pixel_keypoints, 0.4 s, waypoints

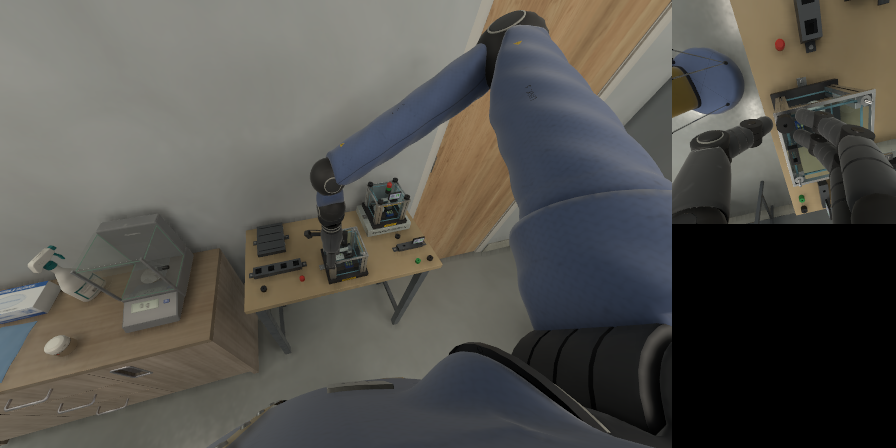R -13 118 817, 0 62 79, 4 -79 62, 28, tips 0 -26 177, 15 24 178, -15 24 178. Base. Head -14 48. Camera 856, 0 -67 -75

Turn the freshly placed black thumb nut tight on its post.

R495520502495553508496543495t500509500i500492500m500494500 B500500500 E500500
